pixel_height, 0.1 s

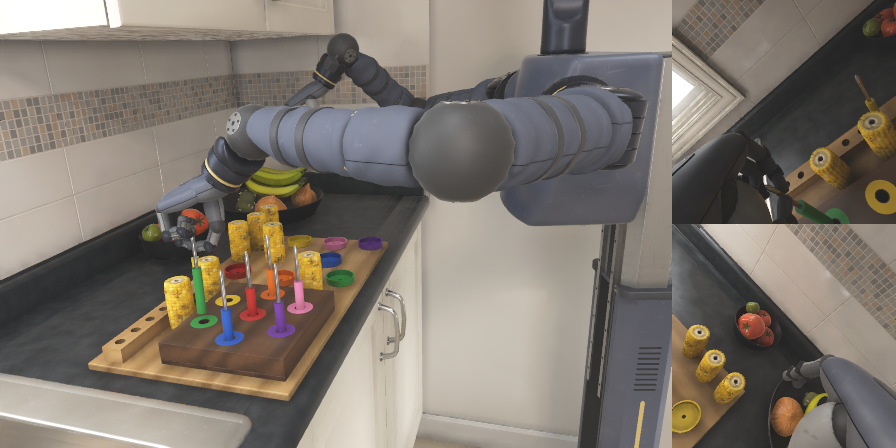R -89 191 1266, 0 100 0, -100 0 8, 96, tips 15 -12 123, 23 106 124, 6 106 125, -10 40 66, -21 39 60. L -231 275 752, -13 99 0, 94 12 -31, 0, tips 18 -37 107, 19 -53 108, 6 -44 67, -10 -42 60, -21 -40 54. Base. Camera 437, -2 31 95, 100 6 0

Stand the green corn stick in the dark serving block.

R302138246500500500500t500500500i500500500m500500500r499500500l500500500 L193262147500500500500t500497499i500503498m500500500r500500500l500500500 B500500500
